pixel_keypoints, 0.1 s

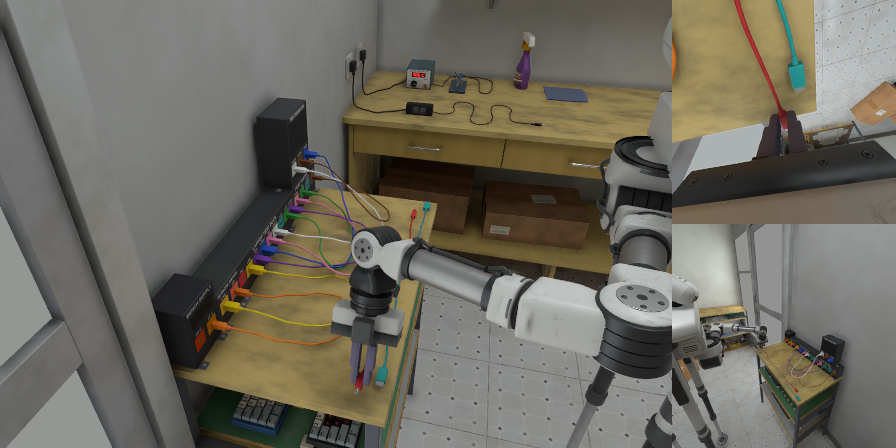R 42 254 837, -10 97 21, 95 15 -26, 11. Base. Camera 721, -2 -83 -56

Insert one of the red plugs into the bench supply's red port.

R529597481510694485521700485 B500500500
